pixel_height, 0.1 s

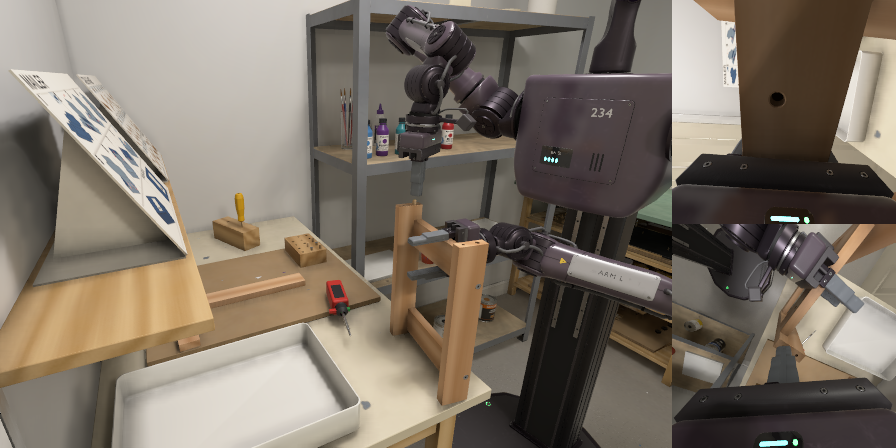R 167 220 771, -2 100 0, -54 -1 -84, 0. L 146 315 640, -96 4 -29, 4 100 -1, 59. Base. Camera 574, 0 36 93, 100 1 0

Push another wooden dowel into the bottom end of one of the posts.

R416185361500500500540 L414259254496499499490 B500500500
